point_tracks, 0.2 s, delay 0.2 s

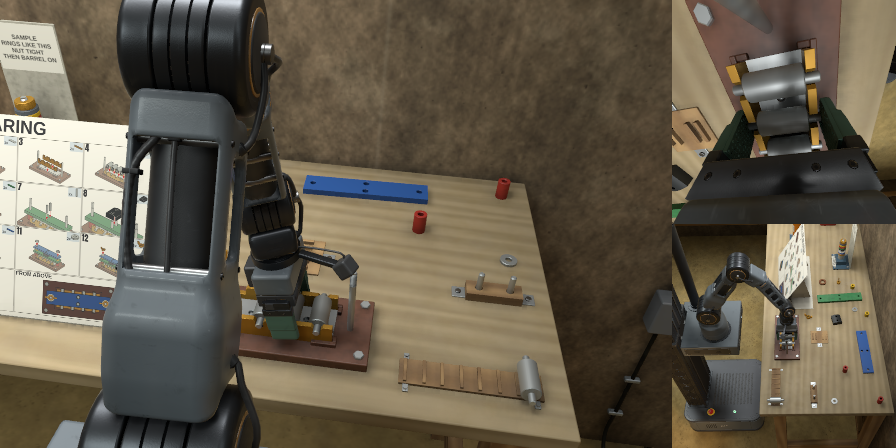R -67 126 877, 14 81 57, -14 59 -80, 80. Base. Camera 1522, 3 -80 -60
0: (273.7, 244.2, 0.808)
1: (296.2, 285.3, 0.917)
2: (282.9, 332.7, 0.837)
base: (0.000, 0.000, 0.000)

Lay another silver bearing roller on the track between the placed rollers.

0: (273.6, 244.9, 0.808)
1: (296.8, 282.6, 0.923)
2: (282.2, 337.1, 0.832)
